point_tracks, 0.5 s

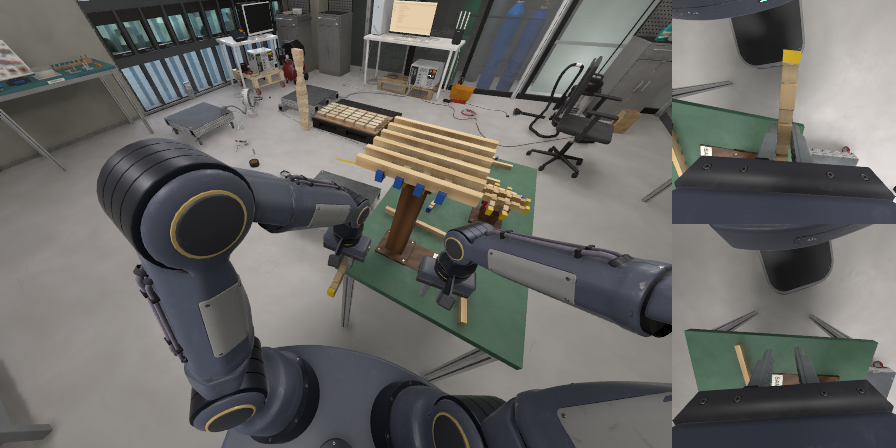R 244 180 574, 0 65 76, -92 -30 26, 30. L 27 110 635, 0 65 76, -90 -32 28, 17. Base. Camera 771, 0 -65 -76
0: (448.2, 270.1, 0.483)
1: (440.5, 296.9, 0.568)
2: (420.4, 289.4, 0.581)
10: (346.1, 236.2, 0.543)
11: (338.7, 259.3, 0.640)
12: (350.7, 264.2, 0.630)
base: (0.000, 0.000, 0.000)

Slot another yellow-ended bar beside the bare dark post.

0: (447.9, 269.9, 0.484)
1: (440.1, 296.7, 0.568)
2: (420.0, 289.2, 0.581)
10: (345.9, 236.1, 0.544)
11: (341.2, 260.3, 0.638)
12: (347.7, 263.0, 0.632)
base: (-0.025, -0.096, 0.063)
